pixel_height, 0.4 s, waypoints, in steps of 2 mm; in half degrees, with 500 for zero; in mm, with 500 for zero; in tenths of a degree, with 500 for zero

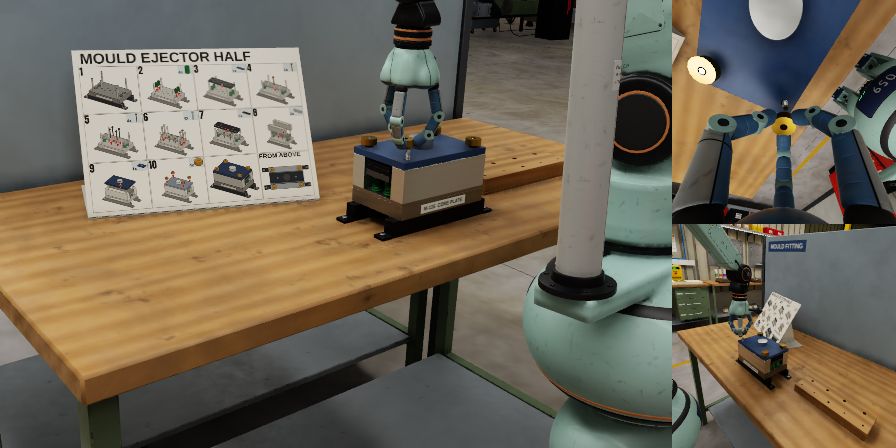R 126 314 1243, 0 100 -1, 59 -1 -81, 20, tips 0 -18 144, 15 9 143, -16 9 144. Base. Camera 1380, 1 35 94, 100 -4 0

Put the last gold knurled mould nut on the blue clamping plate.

R408141530500487500485t499523486i470486478m532481474 B500500500
